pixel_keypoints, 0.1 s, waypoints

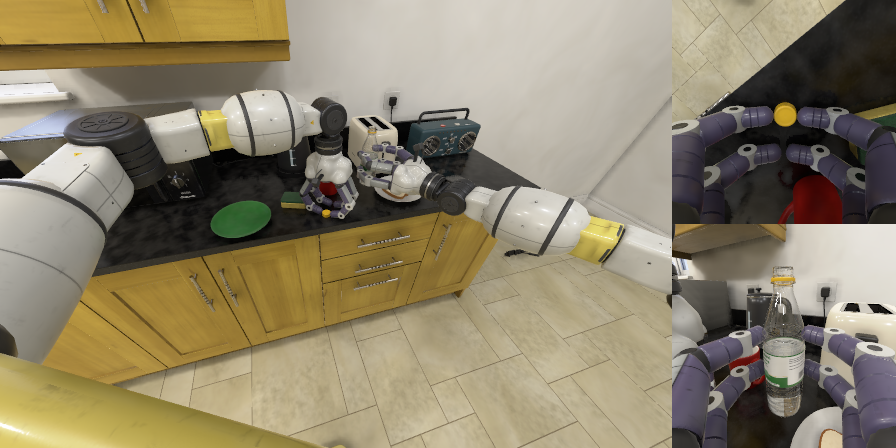R 124 -239 873, -68 -48 55, 73 -45 51, 51, tips 29 -38 234, 29 39 234, -29 38 234, -29 -38 234. L -23 -49 881, 0 75 66, -93 -24 28, 31, tips 29 30 210, 29 -27 210, -29 -16 210, -29 16 210. Camera 1448, 0 -76 -66

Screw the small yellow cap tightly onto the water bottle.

R559419499527406504537399495t500520494i500472491m500472491r500528491 L492438500485477501500482498t500500500i500499500m500507500r500493500
